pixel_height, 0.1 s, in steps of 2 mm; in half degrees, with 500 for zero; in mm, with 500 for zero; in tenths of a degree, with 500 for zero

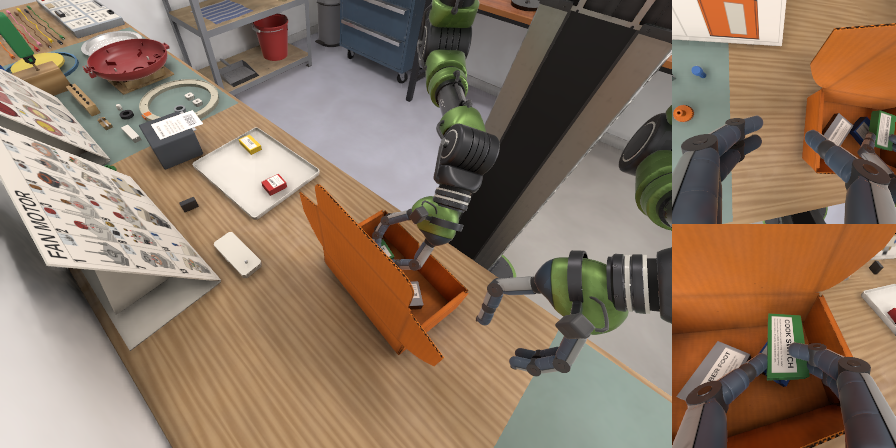R 98 522 319, -71 69 -16, -44 -25 87, 29, tips 0 -25 145, 12 13 143, -12 30 147. L 234 435 131, -41 90 -16, -60 -13 79, 46, tips 0 32 145, 12 -31 147, -12 -32 147. Base. Camera 1391, 1 80 59, 100 -1 0

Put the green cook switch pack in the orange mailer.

R383253429500500500485t500512496i500500500m500480494 L504335478500500500501t500501500i500500500m500500500 B500500500
